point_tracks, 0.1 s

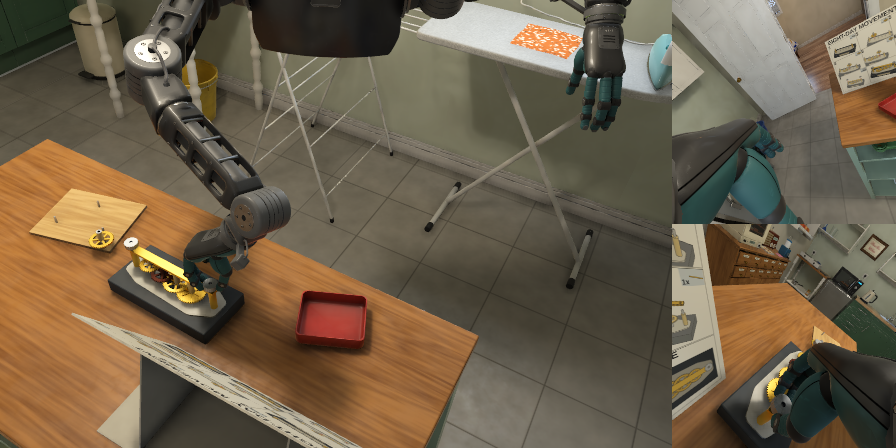R -228 109 1052, -3 73 68, -95 -23 21, 18, tips 14 31 123, 24 64 125, 6 64 124, -10 40 60. L 435 -211 1026, -3 73 68, 3 -68 73, 96, tips 15 12 123, 21 -106 124, 4 -106 125, -13 -107 122. Base. Camera 906, 3 -73 -68
0: (201.8, 235.7, 0.971)
1: (219.7, 285.3, 1.049)
2: (200.9, 280.2, 1.056)
3: (0.014, 0.031, 0.123)
4: (0.024, 0.064, 0.125)
5: (0.006, 0.064, 0.124)
6: (-0.010, 0.040, 0.060)
10: (602.2, 40.7, 0.944)
11: (570.0, 87.9, 1.068)
12: (588.1, 122.4, 0.983)
13: (0.015, 0.012, 0.123)
14: (0.021, -0.106, 0.124)
15: (0.004, -0.106, 0.125)
16: (-0.013, -0.107, 0.122)
base: (0.000, 0.000, 0.000)

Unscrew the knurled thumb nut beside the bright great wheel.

0: (201.0, 235.9, 0.970)
1: (215.9, 282.0, 1.054)
2: (203.1, 283.7, 1.050)
3: (0.017, 0.046, 0.119)
4: (0.023, 0.055, 0.122)
5: (0.006, 0.058, 0.122)
6: (-0.010, 0.041, 0.058)
10: (602.1, 40.7, 0.944)
11: (569.9, 88.0, 1.068)
12: (588.0, 122.5, 0.983)
